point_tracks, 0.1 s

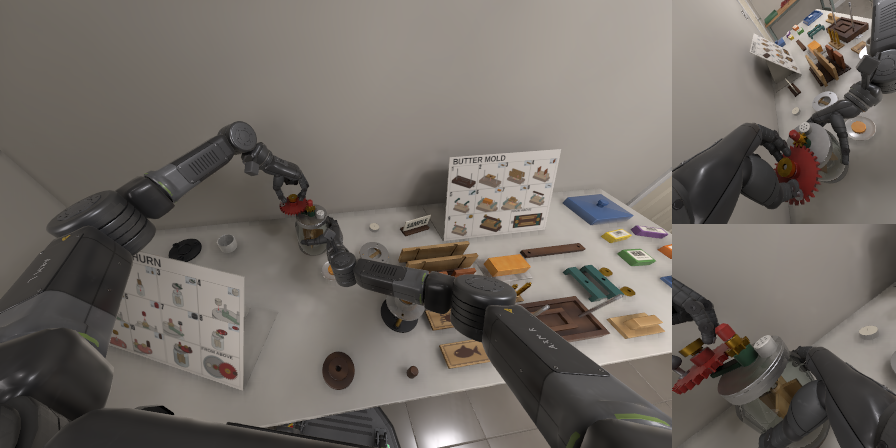R -74 24 767, -78 -10 62, 55 -61 58, 96, tips 15 -11 123, 21 113 119, 4 113 123, -13 110 120, -28 106 101. L -135 -82 691, -1 70 72, -94 23 -24, 34, tips 15 -22 124, 24 -71 125, 6 -71 125, -10 -41 59, -22 -40 54. Base. Head 7 46. Camera 651, 0 -69 -72
0: (341.3, 234.9, 0.692)
1: (302.8, 241.2, 0.733)
2: (323.3, 220.0, 0.800)
3: (0.015, -0.011, 0.123)
4: (0.021, 0.113, 0.119)
5: (0.004, 0.113, 0.123)
6: (-0.013, 0.110, 0.120)
7: (-0.028, 0.106, 0.101)
10: (285.5, 161.7, 0.605)
11: (282.6, 198.2, 0.685)
12: (299.8, 194.7, 0.698)
13: (0.015, -0.022, 0.124)
14: (0.024, -0.071, 0.125)
15: (0.006, -0.071, 0.125)
16: (-0.010, -0.041, 0.059)
17: (-0.022, -0.040, 0.054)
base: (0.000, 0.000, 0.000)
head: (0.124, 0.799)

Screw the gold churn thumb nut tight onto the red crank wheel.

0: (341.4, 234.9, 0.692)
1: (303.1, 240.9, 0.733)
2: (323.1, 220.2, 0.800)
3: (0.014, 0.018, 0.125)
4: (0.020, 0.102, 0.123)
5: (0.004, 0.101, 0.125)
6: (-0.011, 0.104, 0.122)
10: (285.6, 161.4, 0.605)
11: (284.1, 200.0, 0.678)
12: (298.8, 192.4, 0.704)
13: (0.016, -0.022, 0.124)
14: (0.024, -0.072, 0.125)
15: (0.006, -0.072, 0.125)
16: (-0.010, -0.040, 0.065)
17: (-0.021, -0.039, 0.058)
head: (0.124, 0.796)
